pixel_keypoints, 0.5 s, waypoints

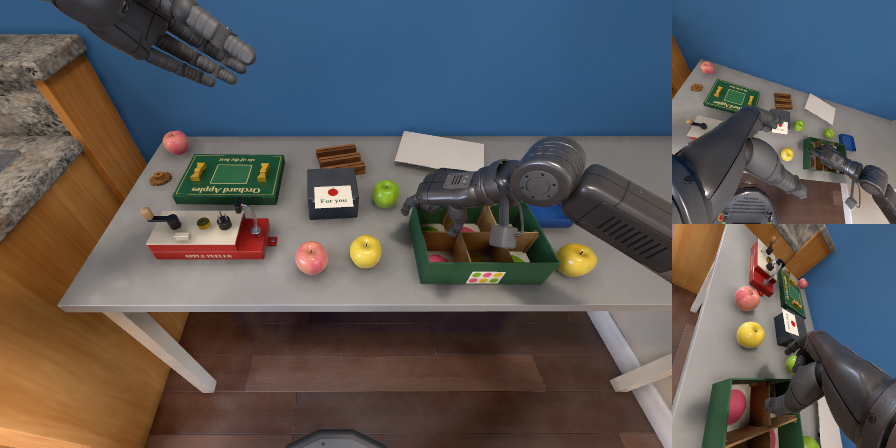R 175 -6 589, 2 47 88, -88 -41 24, 54, tips 15 0 124, 15 93 126, 6 44 75, -10 40 66, -21 39 60. L -97 -172 315, 81 37 46, 29 44 -85, 96, tips 15 12 123, 21 -106 124, 4 -106 125, -13 -107 122, -28 -104 102. Base. Head 0 46. Camera 572, 0 -66 -75

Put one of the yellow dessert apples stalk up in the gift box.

R541424570550516506519485539t500500500i500500500m500500500r500500500l500500500 L267126500 E500500
